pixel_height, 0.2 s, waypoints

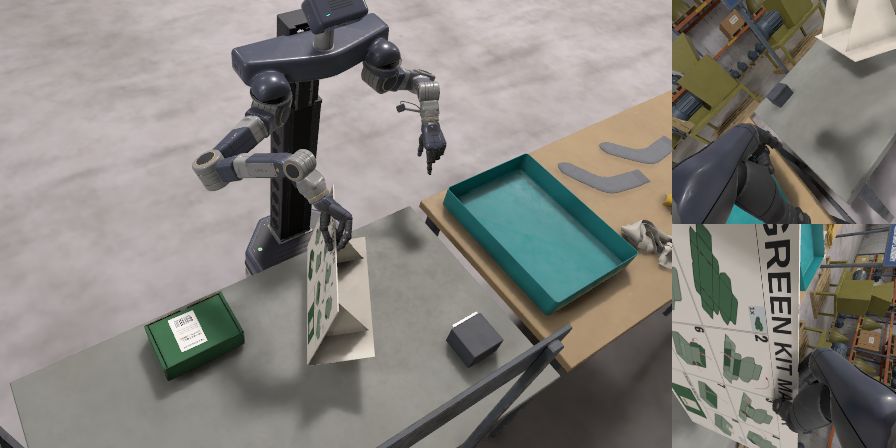R 105 1172 876, 0 66 -75, 96 22 19, 0, tips 15 39 123, 21 51 126, 3 50 124, -12 48 122, -28 49 109. L 432 1306 1363, 3 99 -13, -20 14 97, 61, tips 15 5 125, 15 -99 125, 6 -44 75, -10 -40 66, -22 -39 59. Base. Camera 1528, 7 77 63, 100 -9 0

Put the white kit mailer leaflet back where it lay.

R329243347500518500501t501539476i497471484m501492495r501493497l500500500 L424161222500500500499t500500500m500500500r500500500l500500500 B500500500
